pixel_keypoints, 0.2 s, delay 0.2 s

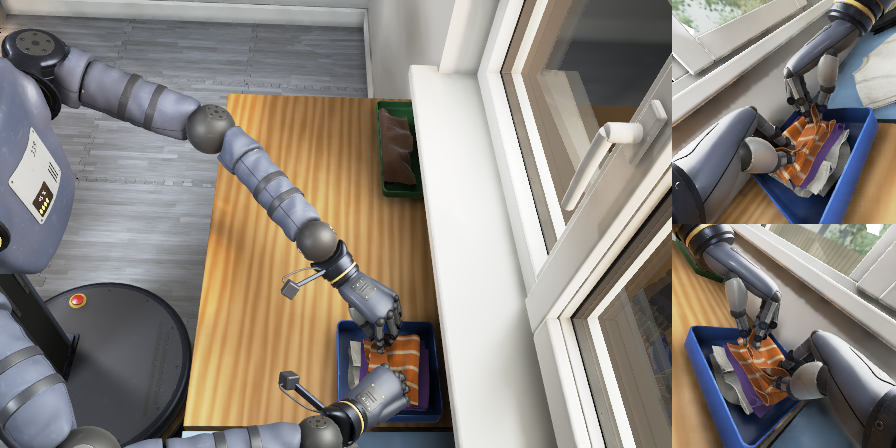R 83 283 1066, 23 27 94, 72 -69 2, 0, tips 15 38 126, 21 51 126, 4 52 126, -12 47 121, -27 49 110. L 79 218 1114, 24 81 54, -73 -21 65, 0, tips 15 -39 126, 22 -53 126, 4 -49 126, -13 -47 122, -27 -49 109. Base. Camera 1846, 5 -59 -80

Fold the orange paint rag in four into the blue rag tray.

R533739505541748504549736505t502524491i498486494m500493497r500500500l500500500 L527608504536676505544682505t500486496i499509497m500505497r500500500l500500500 B500500500
